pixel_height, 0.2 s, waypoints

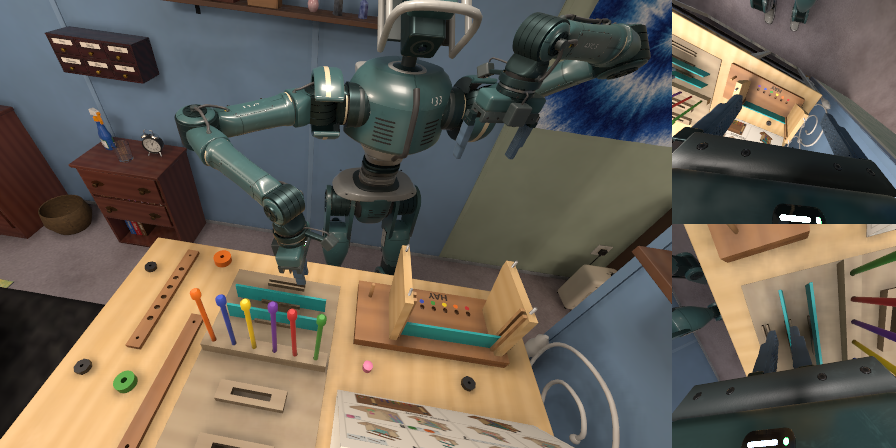R -27 578 429, 17 98 -3, -13 -1 -99, 18. L 339 303 565, 0 100 0, 99 0 13, 110. Base. Camera 719, 6 69 72, 100 -9 0

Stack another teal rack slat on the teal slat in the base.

R293276130500500500500 L484151416 B500500500
